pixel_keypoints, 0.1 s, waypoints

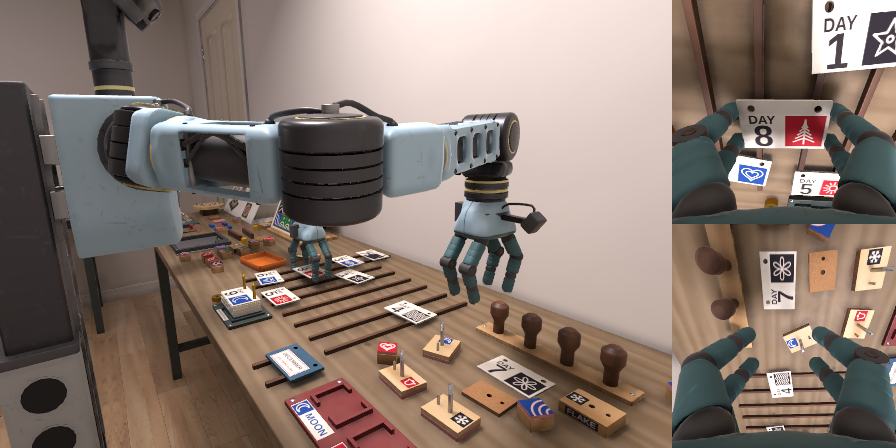R 222 93 605, 4 97 22, -87 14 -47, 55, tips 19 -36 131, 19 36 131, -19 36 131, -19 -36 131. L -64 115 999, 4 97 22, 58 16 -80, 85, tips 19 51 131, 19 -50 131, -19 -50 131, -19 51 131. Base. Camera 357, -4 -98 -22

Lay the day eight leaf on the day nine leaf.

R647475499661582500625599497t500500500i500501500m500500500r500500500 L464468469476547476457535466t500492501i500512501m500511501r500490501 B500500500
